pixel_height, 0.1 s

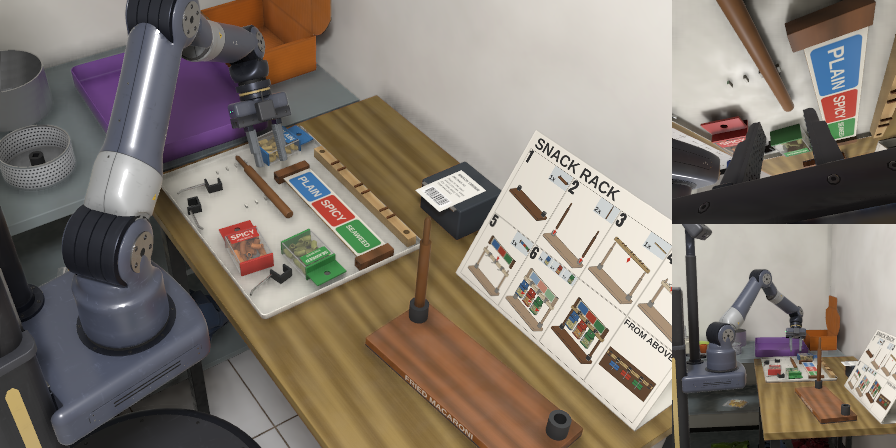R -131 1025 1347, 22 84 -50, 88 5 48, 40. Base. Camera 1121, 0 67 75, 100 0 0

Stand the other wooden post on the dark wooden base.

R260159077499492493500
